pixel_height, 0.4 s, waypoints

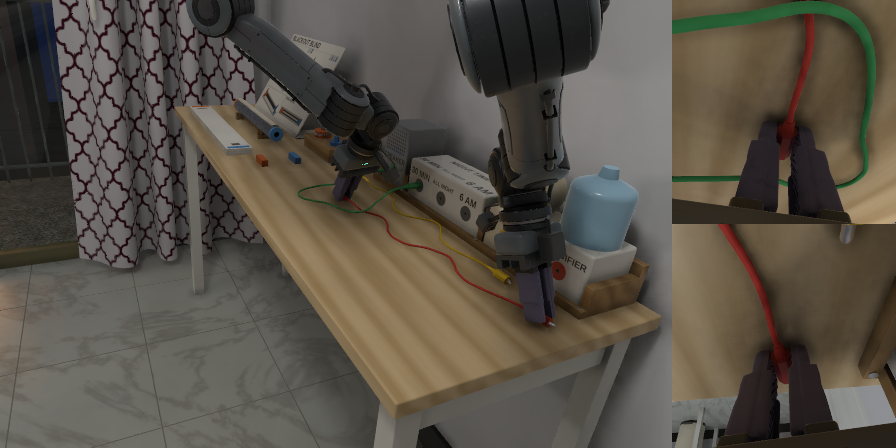R 322 398 589, 24 91 -35, 83 0 56, 14. L 42 398 1006, -24 91 35, -83 0 -56, 14. Base. Camera 415, 3 43 90, 100 -7 0

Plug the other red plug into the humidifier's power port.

R545273074500466500486 L361171075499552497487
